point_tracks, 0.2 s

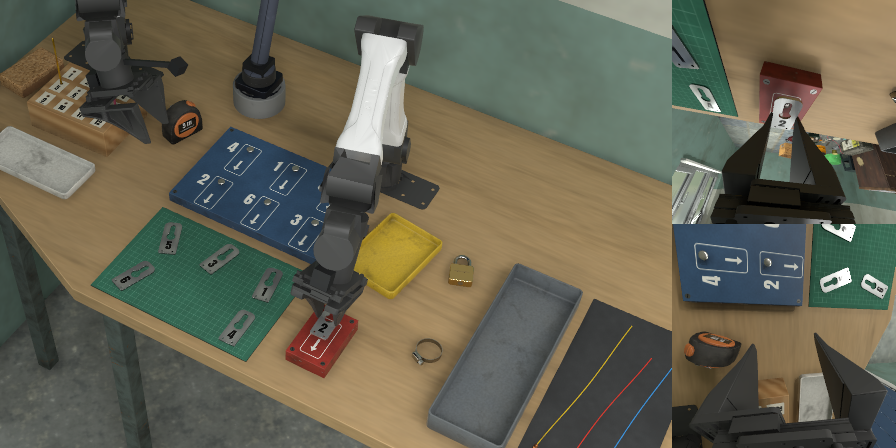R -314 -167 1940, 20 86 47, -26 51 -82, 75. L -10 141 1743, -25 88 41, 88 39 -29, 29. Camera 1440, 4 -67 -74
0: (134.4, 62.2, 1.884)
1: (164.6, 114.6, 1.979)
2: (142.9, 138.7, 1.901)
10: (348.4, 246.7, 1.693)
11: (342.5, 320.1, 1.736)
12: (315.1, 307.3, 1.750)

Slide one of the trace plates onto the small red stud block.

10: (348.6, 247.1, 1.694)
11: (339.2, 319.0, 1.738)
12: (317.5, 308.6, 1.749)
